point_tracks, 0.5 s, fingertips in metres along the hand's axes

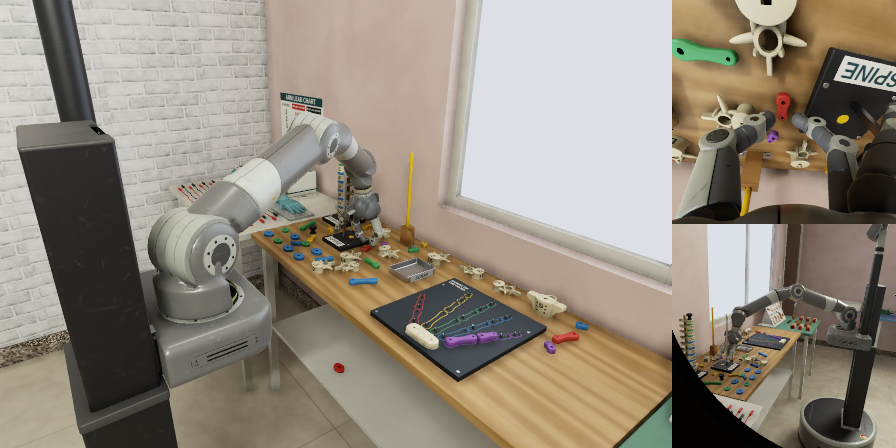R 110 52 1492, 12 86 50, -67 -30 68, 22, tips 0 -24 176, 30 125 156, 0 21 178, -30 125 156. Base. Camera 644, 0 -93 -37
0: (363.6, 207.9, 1.432)
1: (371.0, 240.0, 1.478)
2: (362.5, 236.1, 1.506)
3 thumb: (0.000, -0.024, 0.176)
4 index: (0.030, 0.125, 0.156)
5 middle: (0.000, 0.021, 0.178)
6 ring: (-0.030, 0.125, 0.156)
base: (0.000, 0.000, 0.000)

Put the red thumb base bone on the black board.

0: (363.7, 210.9, 1.434)
1: (371.2, 242.8, 1.480)
2: (362.6, 238.8, 1.509)
